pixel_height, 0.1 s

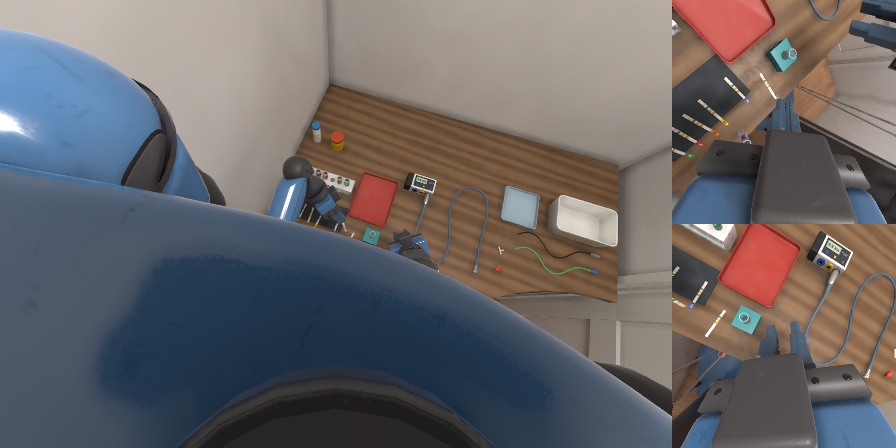R 201 734 203, 6 79 61, 93 -26 25, 20. L 13 731 258, 48 83 -27, 31 -45 -84, 0. Camera 897, 0 95 31, 100 0 0

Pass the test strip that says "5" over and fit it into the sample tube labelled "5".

R400235163500500500500 L328219174513493511501
